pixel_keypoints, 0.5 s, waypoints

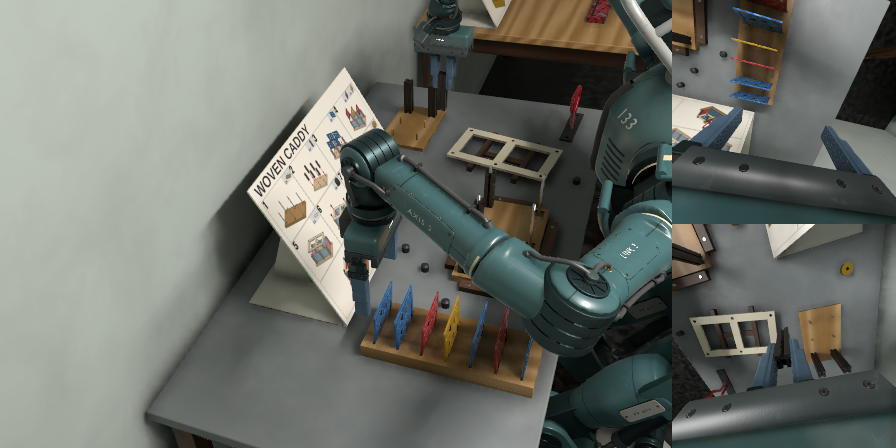R 223 -298 1549, 7 76 64, -92 -20 34, 18. L 59 78 1063, 8 77 63, -36 61 -70, 110. Base. Camera 954, -8 -77 -63

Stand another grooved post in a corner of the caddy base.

R677253401678340408667337404 L536482500 B500500500
